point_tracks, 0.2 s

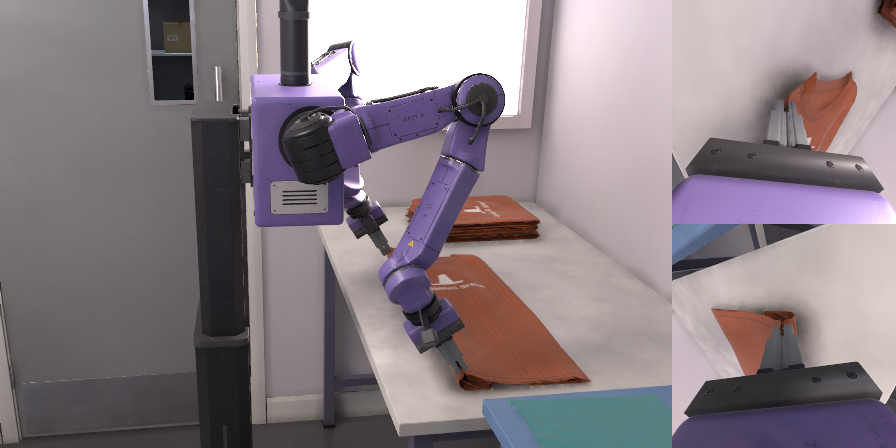R 227 261 1421, 51 79 35, -85 53 4, 4. L 129 65 2012, 51 79 35, 85 -53 -5, 4. Base. Camera 744, 1 -95 -31
0: (426.5, 314.9, 1.379)
1: (462.0, 359.3, 1.421)
2: (451.1, 365.9, 1.422)
10: (361.4, 211.8, 1.969)
11: (387.8, 245.3, 2.011)
12: (380.0, 250.1, 2.012)
base: (0.000, 0.000, 0.000)

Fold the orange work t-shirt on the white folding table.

0: (415.7, 322.0, 1.380)
1: (452.0, 365.7, 1.422)
2: (442.8, 371.6, 1.423)
10: (354.1, 217.1, 1.971)
11: (381.1, 250.1, 2.013)
12: (374.3, 254.5, 2.014)
